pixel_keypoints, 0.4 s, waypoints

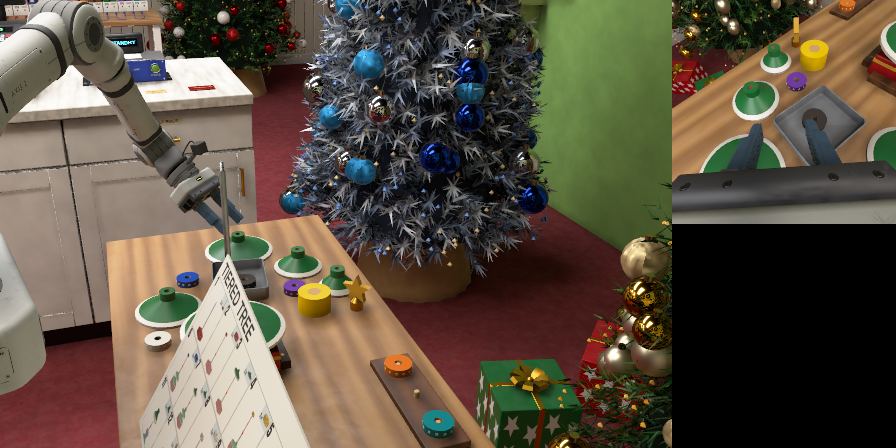R -223 -4 1447, 71 71 0, -38 38 -84, 48. Camera 1429, 0 -91 -41

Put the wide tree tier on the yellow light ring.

R361433555408481556392499557
